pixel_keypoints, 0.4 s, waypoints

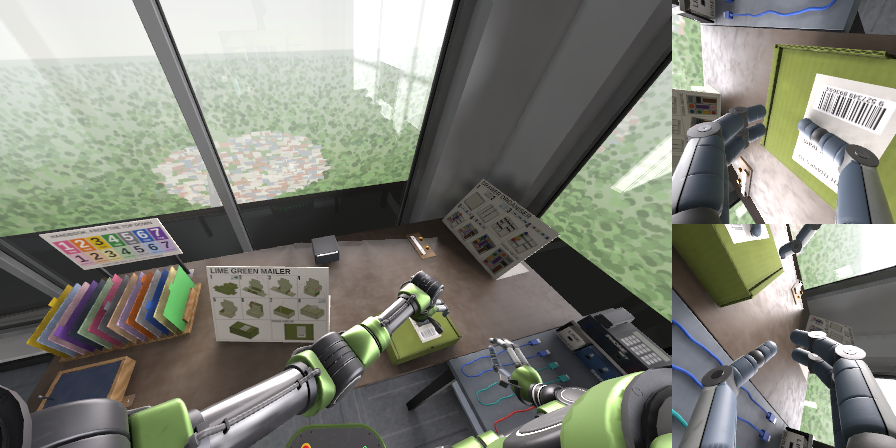R 499 385 703, -7 -36 93, 15 -92 -35, 15, tips 0 -16 146, 12 15 146, -12 15 146. L 356 330 802, 65 43 62, -68 69 23, 35, tips 0 24 144, 12 -28 147, -12 -28 146. Base. Camera 896, 0 -73 -69

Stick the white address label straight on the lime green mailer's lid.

R690739502654685500658676504t500500500i500500500m500500500 L577626479585645483599628479t500506502i500500499m500500500 B500500500
